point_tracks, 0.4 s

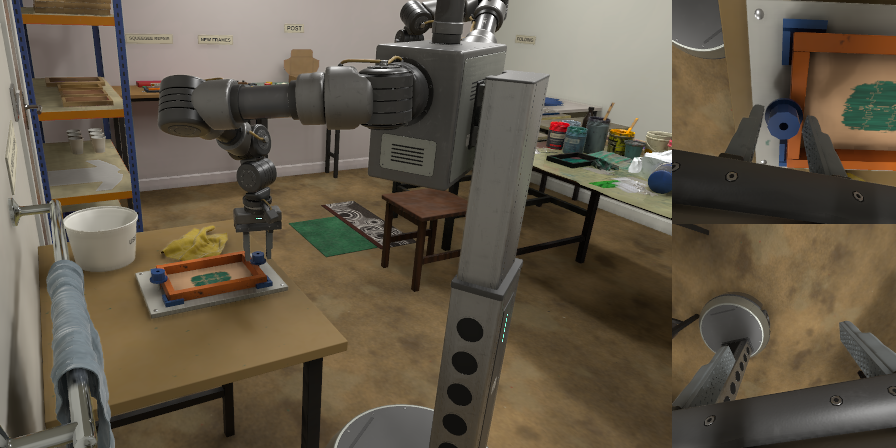R 219 -375 1758, -4 93 37, 49 -31 82, 110. L -195 76 1351, -4 93 38, -96 7 -28, 42. Base. Camera 643, 4 -93 -37
0: (405.5, 70.0, 1.713)
1: (394.1, 110.8, 1.705)
2: (409.6, 105.5, 1.811)
10: (256.4, 208.7, 1.306)
11: (244.7, 254.6, 1.342)
12: (269.3, 252.4, 1.359)
base: (0.000, 0.000, 0.000)

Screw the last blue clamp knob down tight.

10: (256.7, 208.5, 1.307)
11: (252.0, 258.4, 1.324)
12: (262.0, 248.6, 1.379)
